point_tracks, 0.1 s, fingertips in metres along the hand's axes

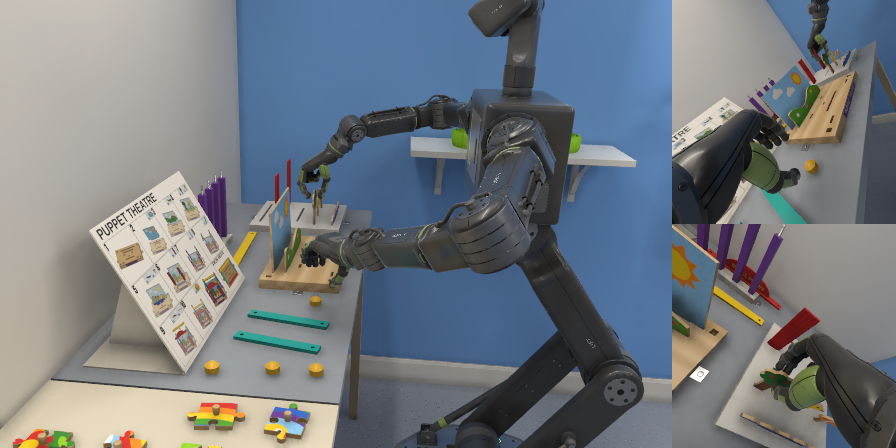R -64 -89 1793, -3 95 32, -99 -6 9, 20, tips 15 30 124, 23 65 125, 6 64 125, -10 40 66, -22 39 60. L -20 102 1295, -28 68 67, 45 72 -54, 45, tips 15 -17 124, 21 -76 125, 4 -77 125, -12 -78 122, -27 -79 109. Base. Camera 1413, 2 -95 -32
0: (314.2, 153.0, 1.755)
1: (320.0, 193.4, 1.791)
2: (306.7, 192.6, 1.795)
3 thumb: (0.015, 0.030, 0.124)
4 index: (0.023, 0.065, 0.125)
5 middle: (0.006, 0.064, 0.125)
6 ring: (-0.010, 0.040, 0.066)
7 little: (-0.022, 0.039, 0.060)
10: (342.1, 232.9, 1.214)
11: (332.5, 282.4, 1.277)
12: (319.0, 259.3, 1.312)
13 thumb: (0.015, -0.017, 0.124)
14 index: (0.021, -0.076, 0.125)
15 middle: (0.004, -0.077, 0.125)
16 ring: (-0.012, -0.078, 0.122)
17 little: (-0.027, -0.079, 0.109)
base: (0.000, 0.000, 0.000)

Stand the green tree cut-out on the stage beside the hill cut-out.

0: (314.3, 153.1, 1.755)
1: (319.8, 193.5, 1.791)
2: (307.1, 192.7, 1.795)
3 thumb: (0.015, 0.032, 0.124)
4 index: (0.023, 0.063, 0.125)
5 middle: (0.006, 0.062, 0.125)
7 little: (-0.021, 0.039, 0.059)
10: (342.1, 233.0, 1.214)
11: (332.5, 282.5, 1.277)
12: (319.0, 259.3, 1.312)
13 thumb: (0.015, -0.016, 0.124)
